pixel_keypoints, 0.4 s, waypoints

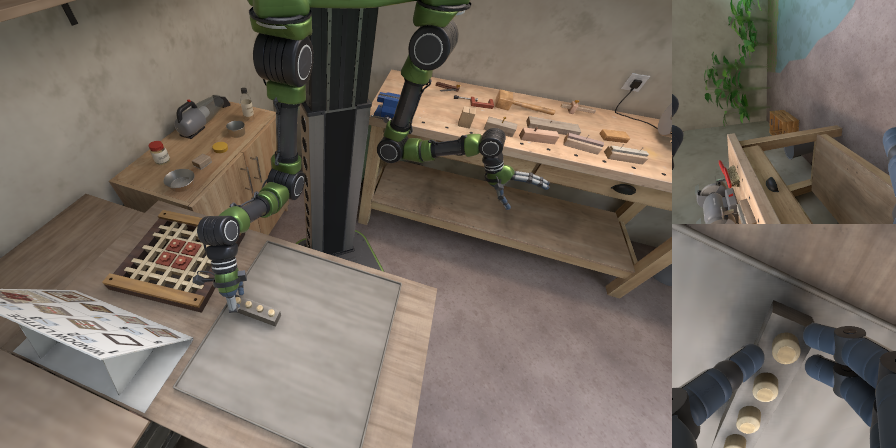R -282 212 893, -5 64 77, -18 -76 62, 25, tips 0 -22 146, 12 21 147, -12 21 147. L 659 -99 1098, 80 60 7, -41 45 80, 126, tips 0 75 145, 12 -74 147, -12 -74 147. Base. Camera 882, 4 -66 -75

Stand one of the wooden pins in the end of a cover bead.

R392579504400620506401602500t500500500i500500500m500500500 L660425500i500500500m500500500 B500500500
